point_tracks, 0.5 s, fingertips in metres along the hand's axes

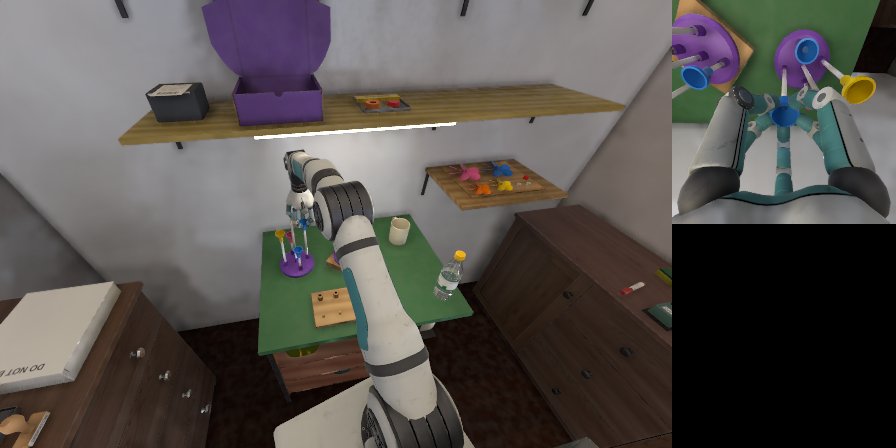R -126 -12 985, 0 76 66, -75 -43 50, 30, tips 0 -22 146, 22 -7 145, 14 19 145, -14 19 146, -21 -7 145. Base. Camera 1669, 0 -76 -66
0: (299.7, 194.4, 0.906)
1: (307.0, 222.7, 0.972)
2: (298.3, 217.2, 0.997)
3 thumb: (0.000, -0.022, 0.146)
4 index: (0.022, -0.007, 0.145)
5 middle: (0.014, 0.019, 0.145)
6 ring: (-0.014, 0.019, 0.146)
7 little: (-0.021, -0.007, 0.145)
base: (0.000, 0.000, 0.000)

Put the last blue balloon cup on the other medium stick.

0: (300.1, 197.4, 0.913)
1: (306.0, 224.5, 0.983)
2: (299.9, 220.6, 1.000)
3 thumb: (0.000, -0.012, 0.140)
4 index: (0.007, 0.000, 0.137)
5 middle: (0.004, 0.005, 0.137)
6 ring: (-0.003, 0.007, 0.138)
7 little: (-0.006, -0.004, 0.138)
